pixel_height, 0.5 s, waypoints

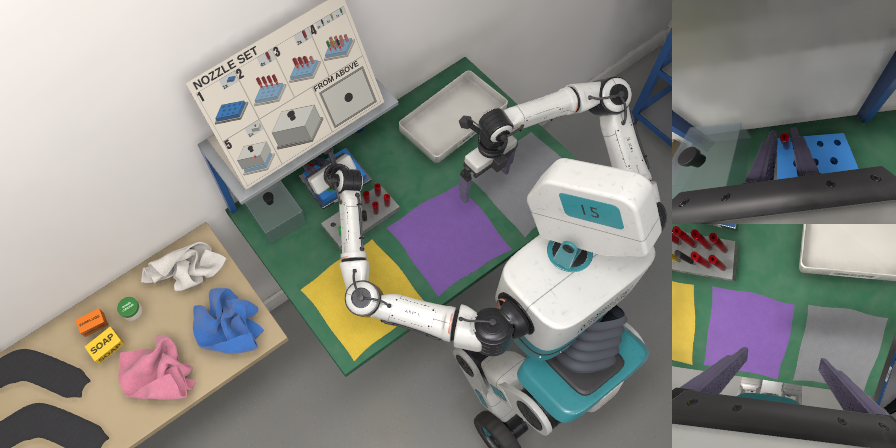R 244 1589 935, 0 100 0, 81 0 58, 128. L -224 1665 1066, -45 64 62, 81 0 58, 25. Base. Camera 1763, -8 88 46, 100 9 0

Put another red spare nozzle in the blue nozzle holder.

L323179099500500500500 B500500500
